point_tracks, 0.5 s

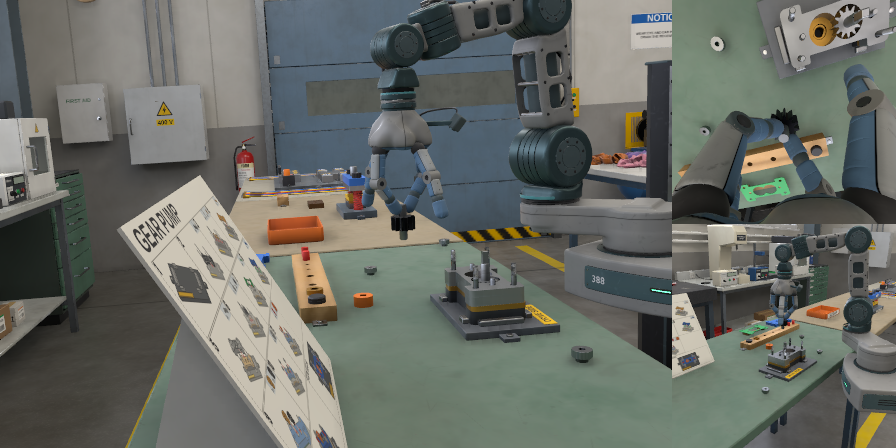R 113 -34 1139, 5 98 17, -83 14 -54, 7, tips 0 -14 156, 97 0 156, 0 12 157, -98 0 155. Base. Camera 1177, -6 -99 -16
0: (398.5, 132.5, 1.118)
1: (407.1, 202.3, 1.146)
2: (394.8, 204.2, 1.131)
3: (0.000, -0.014, 0.156)
4: (0.097, 0.000, 0.156)
5: (0.000, 0.012, 0.157)
6: (-0.098, 0.000, 0.155)
base: (0.000, 0.000, 0.000)

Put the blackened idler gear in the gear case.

0: (462.1, 130.3, 1.046)
1: (468.5, 205.1, 1.071)
2: (460.2, 206.8, 1.059)
3: (0.000, 0.005, 0.145)
5: (0.000, -0.014, 0.139)
6: (-0.097, 0.000, 0.155)
